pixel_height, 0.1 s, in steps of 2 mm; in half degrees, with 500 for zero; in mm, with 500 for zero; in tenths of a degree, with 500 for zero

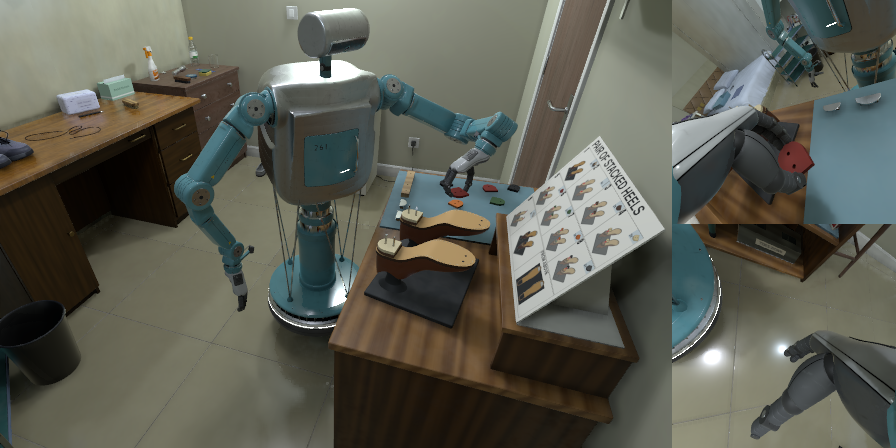R -375 1051 1094, -34 86 38, 42 50 -76, 96, tips 15 -12 123, 21 106 124, 4 106 125. L 387 580 1075, 0 100 0, 92 0 40, 47, tips 15 -13 124, 24 -75 125, 6 -76 126. Base. Camera 1476, 0 55 83, 100 -1 0

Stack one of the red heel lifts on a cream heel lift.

R236293213t500500500i500500500m500500500 L444185463500534501485t500494499i500503500m500503499 B500500500
